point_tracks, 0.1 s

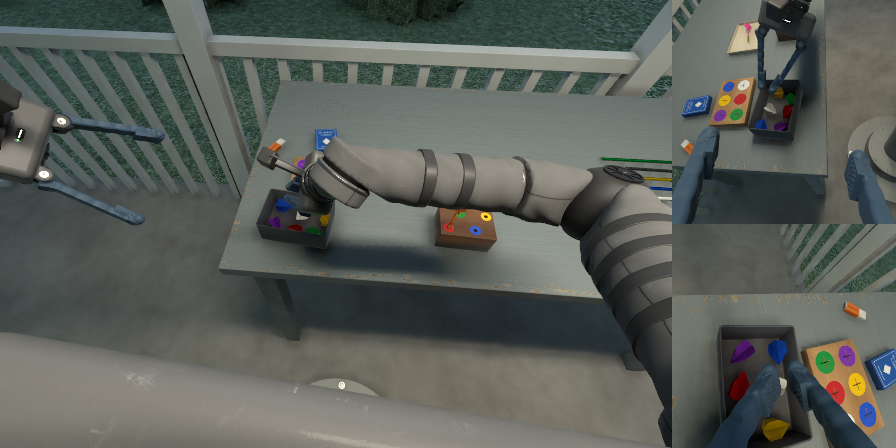R -88 -64 631, -41 2 91, 17 -98 9, 8. L -301 -75 477, 72 22 66, -9 97 -22, 124. Camera 615, 0 -56 -83
0: (312.5, 184.7, 0.522)
1: (291.4, 198.8, 0.630)
2: (293.9, 185.8, 0.633)
10: (40.8, 146.1, 0.399)
11: (133.5, 219.5, 0.461)
12: (154.5, 134.0, 0.494)

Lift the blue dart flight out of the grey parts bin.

0: (308.2, 190.0, 0.545)
1: (288.7, 202.9, 0.653)
2: (291.0, 189.8, 0.656)
10: (40.7, 146.2, 0.399)
11: (133.6, 219.5, 0.461)
12: (154.4, 133.9, 0.493)
